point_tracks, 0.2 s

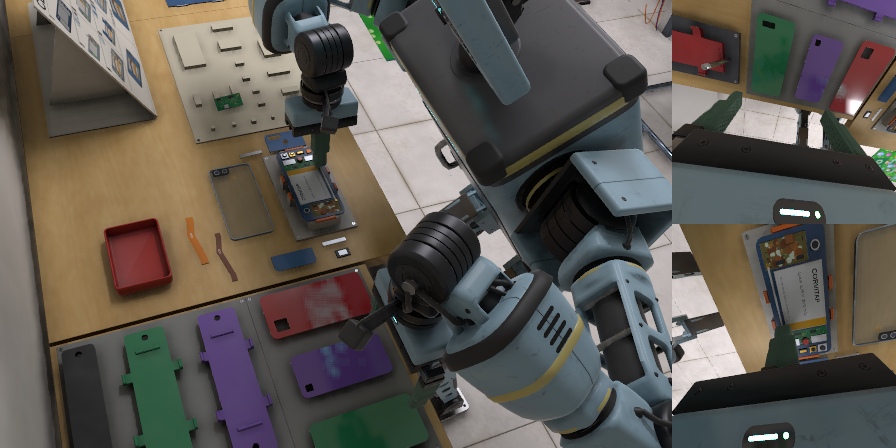R -28 -115 1125, -5 71 70, -93 23 -29, 0. L 76 161 794, -9 61 79, -35 -76 55, 110. Base. Camera 867, 9 -61 -79
0: (320.8, 98.8, 1.040)
1: (324.0, 155.8, 1.128)
2: (313.2, 158.2, 1.122)
10: (415.5, 303.7, 0.700)
11: (376.1, 309.7, 0.830)
12: (419.3, 402.0, 0.759)
base: (0.000, 0.000, 0.000)

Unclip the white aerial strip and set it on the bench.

0: (319.5, 97.9, 1.038)
1: (322.8, 155.2, 1.125)
2: (312.0, 157.5, 1.120)
10: (415.6, 303.9, 0.700)
11: (376.1, 309.9, 0.830)
12: (419.3, 402.2, 0.759)
